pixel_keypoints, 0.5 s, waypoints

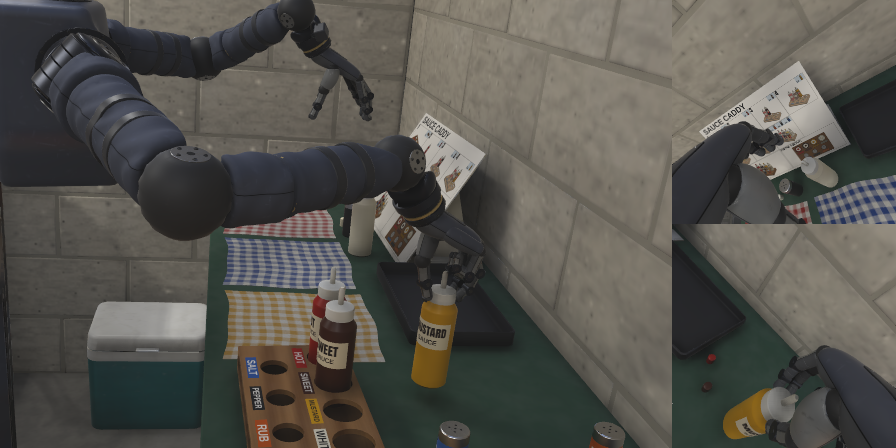R 154 96 1073, -8 94 33, 93 -4 36, 31, tips 14 22 124, 24 68 125, 6 68 125, -10 43 56, -22 42 51. L 9 -224 1522, -9 94 33, -94 3 -35, 96, tips 15 12 123, 21 -106 124, 4 -106 125, -13 -107 122, -28 -104 102. Base. Camera 605, 9 -94 -33

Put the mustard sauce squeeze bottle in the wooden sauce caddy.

R610450458586574465611574455t504537486i497482494m499481492r500501500l501499501 L509247500 B500500500
